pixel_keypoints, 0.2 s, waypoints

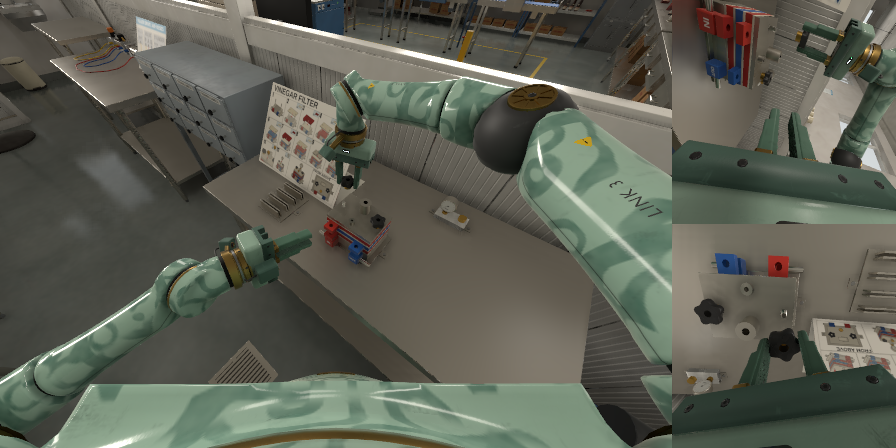R 32 -115 600, 0 62 78, -91 -32 25, 36. L -64 31 458, 81 -33 49, 9 -75 -66, 13. Base. Head 0 52. Camera 592, 0 -61 -79

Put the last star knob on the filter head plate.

R511381525517442525501436519 L410558500468512500468529500 B500500500
